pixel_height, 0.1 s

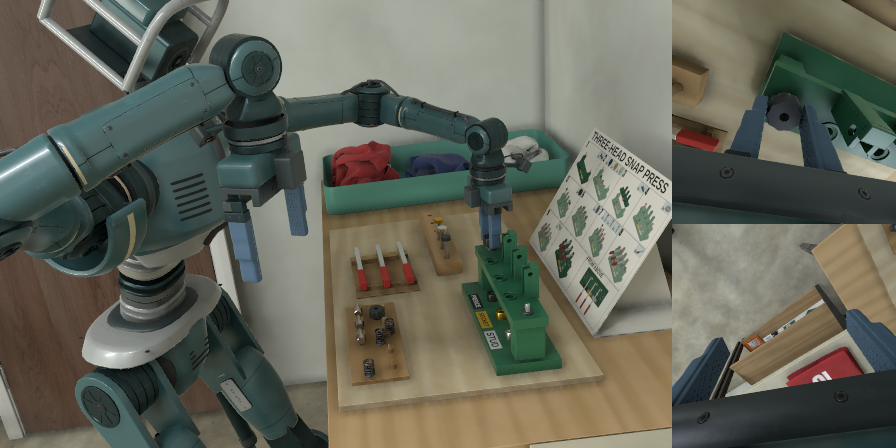R -109 325 726, 0 100 0, 38 0 92, 110. L 236 596 1260, 0 100 0, 22 0 -98, 31. Base. Camera 735, -5 39 92, 99 12 0

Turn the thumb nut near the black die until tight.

R275246410 L490236140500556499470 B500500500
